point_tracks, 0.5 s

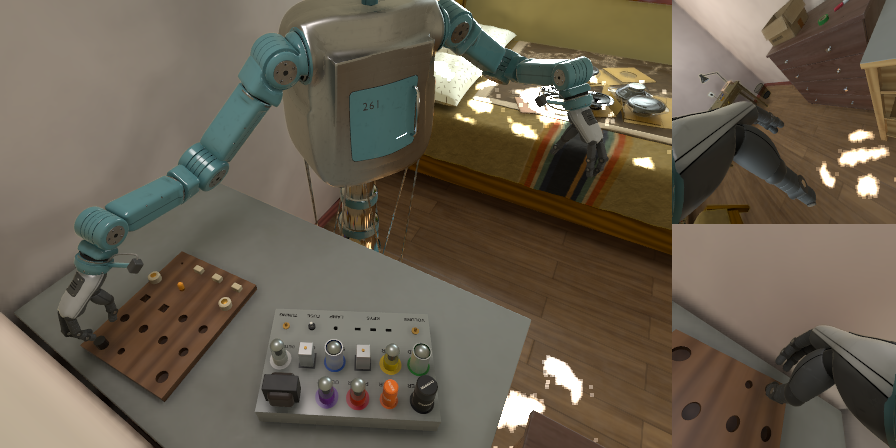R -494 212 805, 4 72 70, -64 55 -53, 33, tips 15 23 124, 24 71 126, 6 71 125. L 631 -168 1024, 3 72 70, -47 -61 64, 96, tips 15 12 123, 21 -106 124, 4 -106 125. Base. Camera 816, -3 -72 -70
0: (69.6, 289.8, 0.722)
1: (111.4, 315.3, 0.819)
2: (86.9, 332.8, 0.791)
3: (0.015, 0.023, 0.124)
4: (0.024, 0.071, 0.126)
5: (0.006, 0.071, 0.125)
10: (591.1, 119.3, 0.941)
11: (553.4, 149.6, 1.061)
12: (591.0, 171.4, 0.987)
13: (0.015, 0.012, 0.123)
14: (0.021, -0.106, 0.124)
15: (0.004, -0.106, 0.125)
base: (0.000, 0.000, 0.000)

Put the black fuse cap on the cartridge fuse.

0: (63.3, 298.9, 0.756)
1: (104.1, 322.9, 0.853)
2: (79.2, 338.6, 0.826)
4: (0.024, 0.071, 0.125)
5: (0.006, 0.070, 0.125)
10: (591.2, 119.4, 0.940)
11: (553.4, 149.6, 1.061)
12: (591.0, 171.4, 0.987)
